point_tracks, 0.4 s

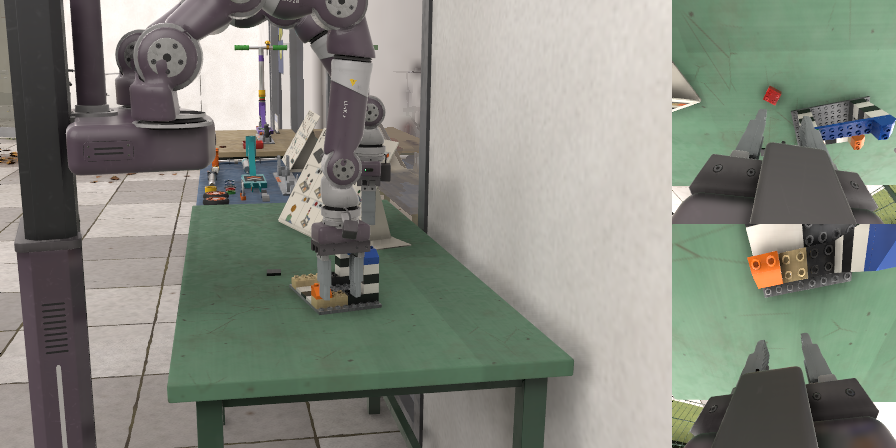R 8 119 1389, -1 98 21, 94 -7 34, 48. L 69 -16 1664, 0 98 21, -5 21 -98, 49. Base. Camera 480, 0 -98 -22
0: (339.8, 223.9, 1.363)
1: (321.4, 291.2, 1.377)
2: (356.7, 287.6, 1.400)
10: (368.0, 159.8, 1.639)
11: (367.3, 218.7, 1.630)
12: (367.5, 212.4, 1.697)
base: (0.000, 0.000, 0.000)

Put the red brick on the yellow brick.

0: (339.3, 223.7, 1.363)
1: (321.0, 291.1, 1.377)
2: (356.3, 287.4, 1.400)
10: (364.0, 191.5, 1.686)
11: (358.9, 248.8, 1.680)
12: (368.7, 241.7, 1.743)
